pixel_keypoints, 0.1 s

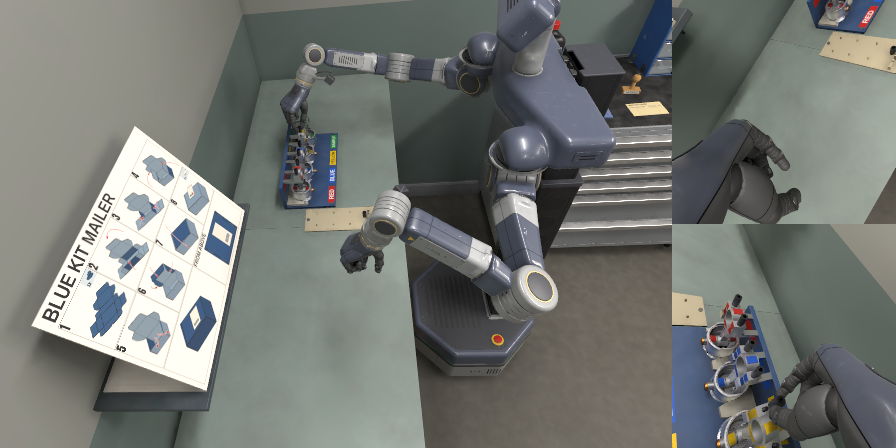R -126 -335 1459, 8 65 75, -72 56 -41, 1, tips 15 35 125, 16 59 126, 7 44 66, -10 41 59, -22 40 54. L 79 100 994, 32 69 65, 84 11 -53, 12, tips 15 -27 124, 15 -65 125, 7 -43 74, -10 -40 66, -22 -39 60. Base. Camera 1074, -9 -63 -77

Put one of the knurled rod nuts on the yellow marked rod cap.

R457311506464355504461357507t500507498i501492497m500500500r500500500l500500500 L517511500538564501528560498t500500500i499500500m500500500r500500500l500500500 B500500500
